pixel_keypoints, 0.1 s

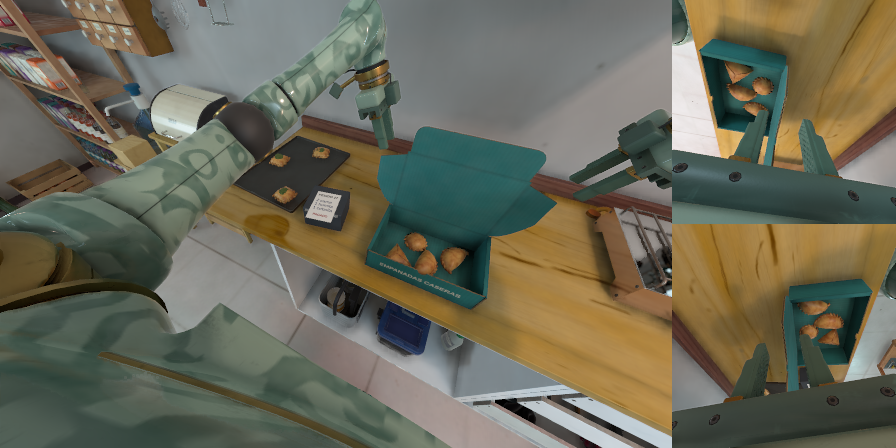R 459 -72 416, -25 43 87, -37 79 -49, 36. L 121 -204 537, 34 71 61, 45 -70 55, 36. Base. Head 28 50. Camera 551, 0 -64 -77

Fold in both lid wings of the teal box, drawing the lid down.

R829363549730425530734451524 L537290500 B500500500
